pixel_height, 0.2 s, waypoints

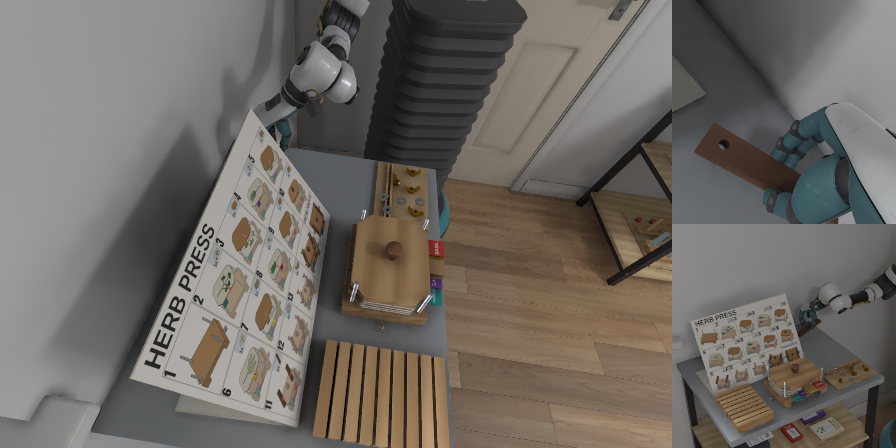R -112 544 607, 0 100 0, -98 -1 -20, 22, tips 15 27 124, 24 64 126, 7 64 125, -10 43 56, -22 42 51. Base. Camera 608, 6 80 59, 100 -8 0

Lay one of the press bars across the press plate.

R293148075500500500485t502525491i498488496m499489495r500500500l500500500 B500500500
